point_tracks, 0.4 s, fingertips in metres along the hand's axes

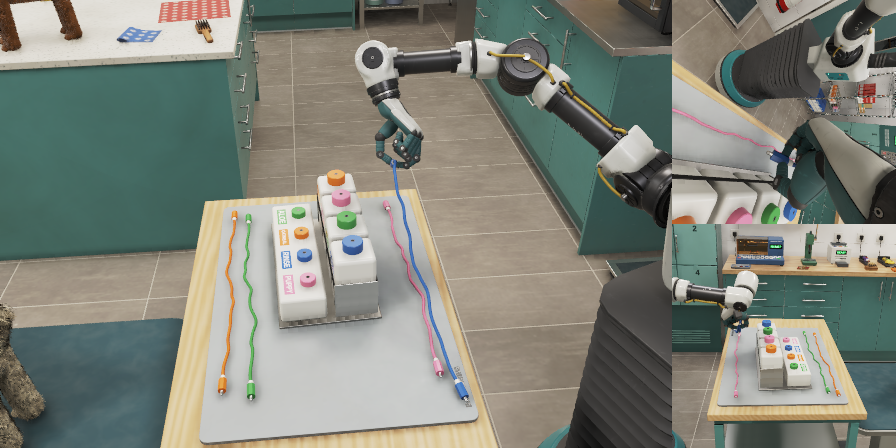R 118 -117 1375, -30 95 11, 95 31 -9, 2, tips 18 34 107, 18 56 109, 7 45 63, -10 43 56, -22 41 51. Base. Camera 1741, -3 -82 -57
0: (410.2, 111.2, 1.362)
1: (387.0, 165.3, 1.376)
2: (396.9, 168.5, 1.374)
3 thumb: (0.018, 0.034, 0.107)
4 index: (0.018, 0.056, 0.109)
5 middle: (0.007, 0.045, 0.063)
6 ring: (-0.010, 0.043, 0.056)
7 little: (-0.022, 0.041, 0.051)
base: (0.000, 0.000, 0.000)

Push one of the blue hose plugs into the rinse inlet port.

0: (404.3, 109.2, 1.367)
1: (380.4, 160.1, 1.346)
2: (389.7, 162.9, 1.342)
3 thumb: (0.022, 0.058, 0.091)
4 index: (0.026, 0.028, 0.085)
6 ring: (-0.011, 0.042, 0.056)
7 little: (-0.021, 0.040, 0.052)
